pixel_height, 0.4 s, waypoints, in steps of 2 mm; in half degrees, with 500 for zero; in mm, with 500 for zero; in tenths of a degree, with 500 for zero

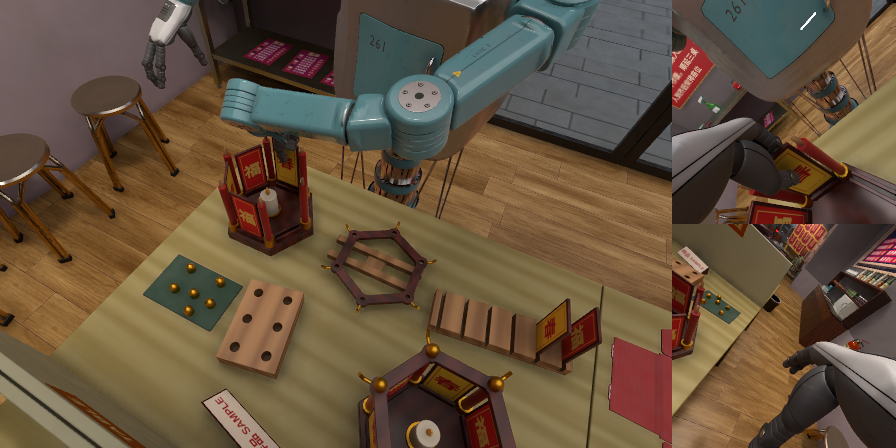R -333 465 770, 0 100 0, -66 0 -75, 96, tips 15 -12 123, 24 105 124, 6 106 125. L -97 565 615, -5 100 3, -37 1 -93, 2, tips 16 -37 125, 24 -53 125, 7 -54 126. Base. Camera 1500, 2 80 60, 100 -3 0

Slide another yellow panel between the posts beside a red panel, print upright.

R180070518i500500500m500500500 L284155465500503500498t501496499i499501500m500502499
